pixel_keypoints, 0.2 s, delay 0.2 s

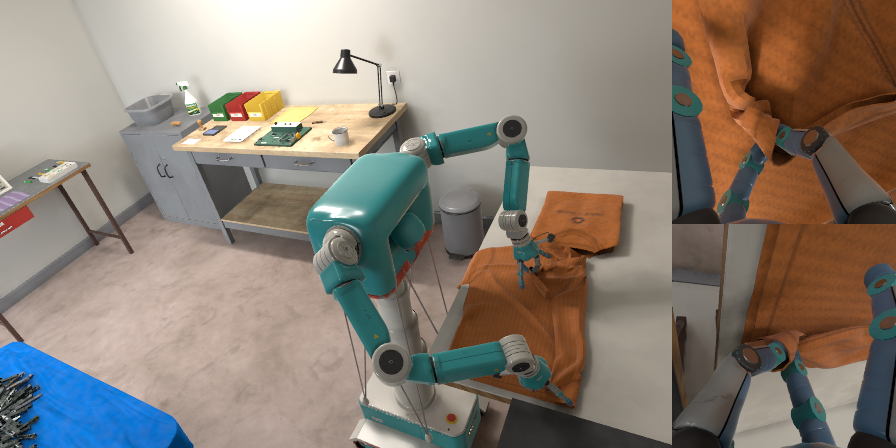R 544 418 1267, 58 53 62, 64 -76 5, 0, tips 0 -2 123, 75 0 122, 0 4 127, -75 0 122. L 669 163 1627, 47 81 34, 51 6 -86, 0, tips 0 -6 120, 85 0 117, 0 -19 119, -75 0 122. Base. Camera 2000, -23 -81 -54

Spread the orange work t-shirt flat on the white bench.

R690713501703741501708732501t500530473i501500500m500451452r500500500 L684529502699572502694571502t500478480i500500500m500531479r500500500 B500500500
